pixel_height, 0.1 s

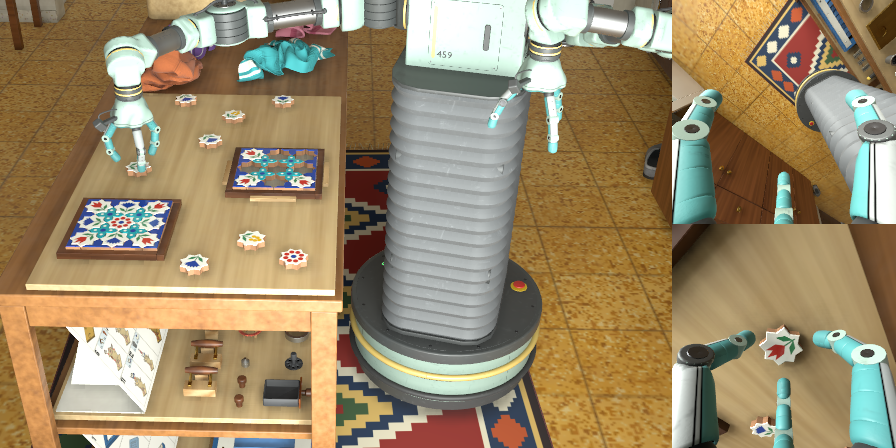R -441 968 1781, 0 100 0, -40 0 91, 74, tips 0 -45 147, 39 23 146, -39 22 147. L 401 794 1597, 0 100 0, -96 0 27, 142, tips 0 82 147, 71 -41 147, -71 -41 147. Base. Camera 1018, 1 54 84, 100 -1 0

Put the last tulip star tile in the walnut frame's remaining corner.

R136159043500500500493t500505500i496497500m504498500 L533126224 B500500500
